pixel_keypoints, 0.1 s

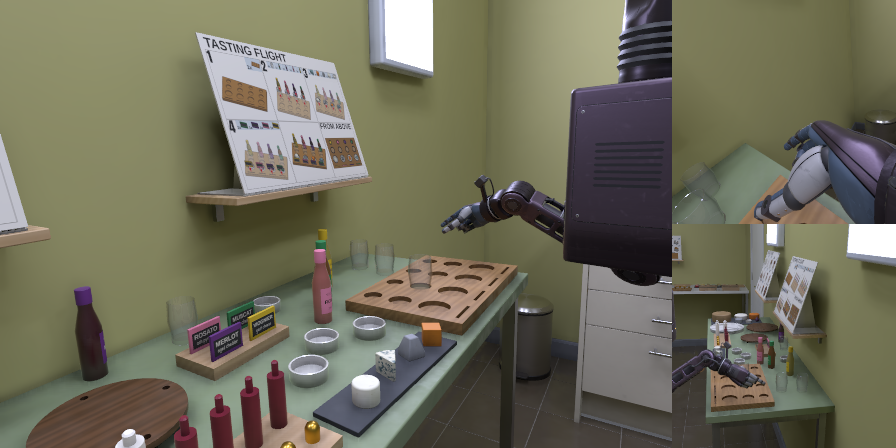R 284 8 1112, -80 54 26, 20 -18 96, 48, tips 13 -2 105, 13 80 106, 5 37 62, -8 34 56, -18 33 51. Base. Camera 1178, -4 -98 -18

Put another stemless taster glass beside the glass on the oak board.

R626468515588511500584504495t500500500m500500500r500500500l500500500 B500500500
